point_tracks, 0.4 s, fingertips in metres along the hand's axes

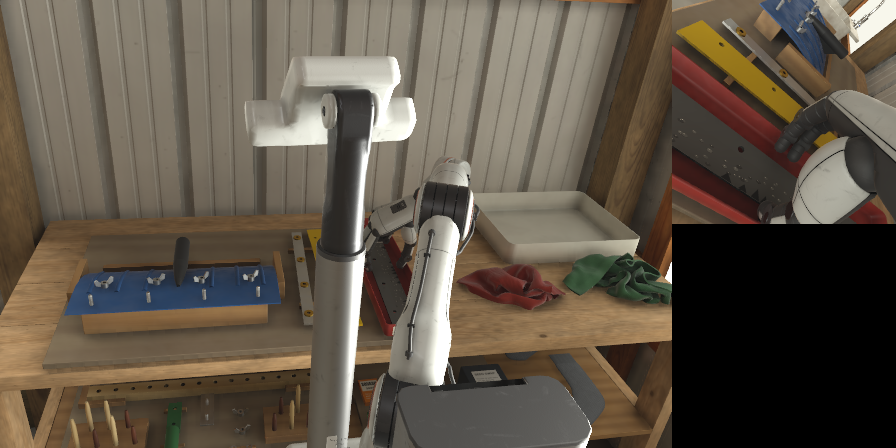R 129 102 1552, -10 82 56, -98 0 -17, 66, tips 21 24 176, 33 112 178, 9 110 177, -14 57 94, -31 55 84. Base. Camera 861, 6 -88 -47
0: (390.8, 224.4, 1.485)
1: (399.4, 261.3, 1.560)
2: (368.0, 261.6, 1.545)
3 thumb: (0.021, 0.024, 0.176)
4 index: (0.033, 0.112, 0.178)
5 middle: (0.009, 0.110, 0.177)
6 ring: (-0.014, 0.057, 0.094)
7 little: (-0.031, 0.055, 0.084)
base: (0.000, 0.000, 0.000)

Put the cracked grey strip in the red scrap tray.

0: (391.0, 226.3, 1.489)
1: (396.8, 263.1, 1.561)
2: (372.2, 263.7, 1.550)
3 thumb: (0.022, 0.036, 0.174)
4 index: (0.033, 0.104, 0.177)
5 middle: (0.009, 0.105, 0.176)
6 ring: (-0.014, 0.057, 0.090)
7 little: (-0.030, 0.056, 0.081)
